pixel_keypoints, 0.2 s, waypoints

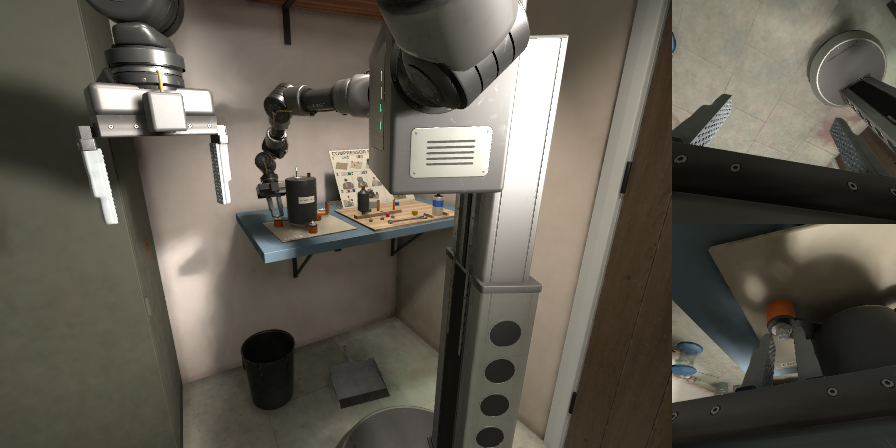R -226 -41 1211, 25 96 -13, 87 -16 47, 21. L -189 -25 360, 2 96 29, 74 -21 64, 110. Base. Camera 356, -3 -96 -28

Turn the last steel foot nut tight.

R425442472439485491443481507 L316298498390453498268481498 B500500500
